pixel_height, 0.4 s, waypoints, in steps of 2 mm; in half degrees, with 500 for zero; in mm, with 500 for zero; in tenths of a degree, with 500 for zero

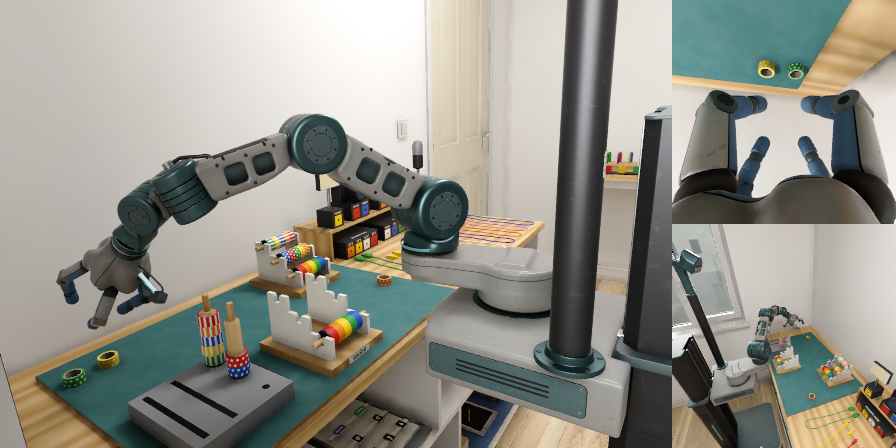R -464 331 796, -61 73 32, -78 -48 -40, 66, tips 0 -43 158, 43 0 157, 0 43 157, -43 0 157. Base. Camera 1294, -2 26 97, 100 7 0

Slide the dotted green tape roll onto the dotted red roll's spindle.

R057337443499488501499i500500500m500500500r500500500 B500500500
